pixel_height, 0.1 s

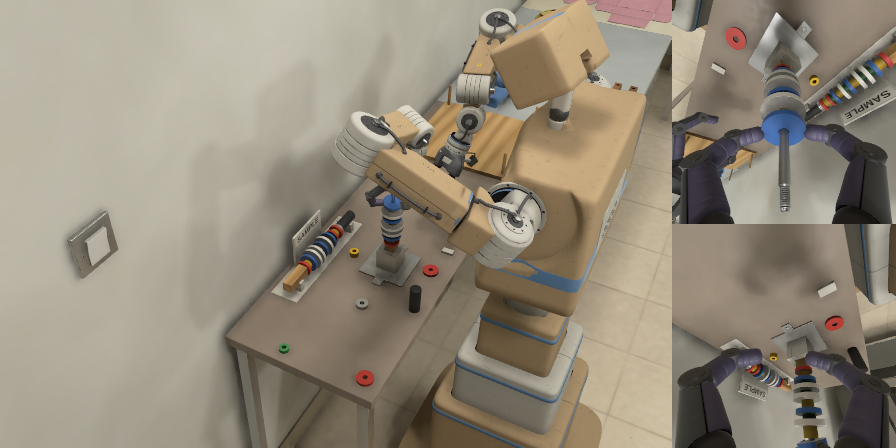R 218 1144 1466, -38 91 -18, 43 0 -90, 45, tips 0 -31 130, 0 30 131. L 113 1071 1364, -8 91 40, -98 0 -19, 41, tips 0 29 131, 0 -29 131. Base. Camera 1275, -1 64 77, 100 2 0

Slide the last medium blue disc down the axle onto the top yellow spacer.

R429199131500500500501t500500500i500501500 L393205206500500500507t500504500i500496500 B500500500
